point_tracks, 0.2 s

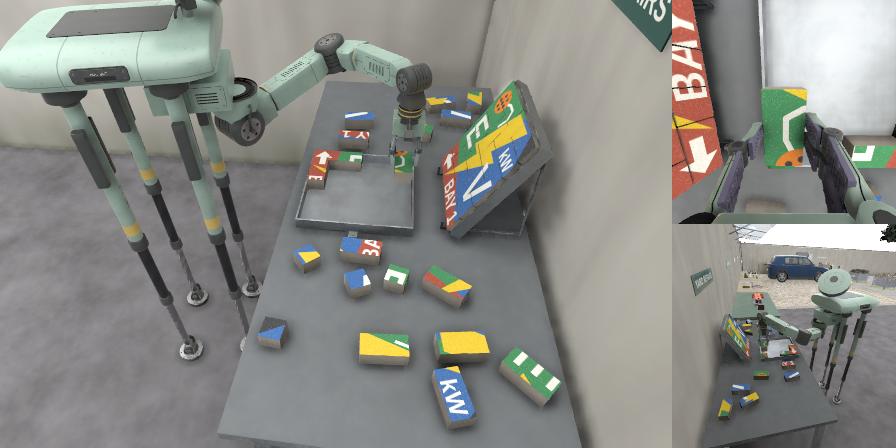R 198 -189 1251, 1 71 71, -99 -8 10, 51. Base. Camera 858, -2 -71 -71
0: (407.6, 121.9, 1.166)
1: (415.6, 158.8, 1.247)
2: (391.1, 157.2, 1.254)
base: (0.000, 0.000, 0.000)

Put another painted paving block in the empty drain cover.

0: (407.7, 121.6, 1.165)
1: (414.4, 158.4, 1.246)
2: (392.6, 157.1, 1.253)
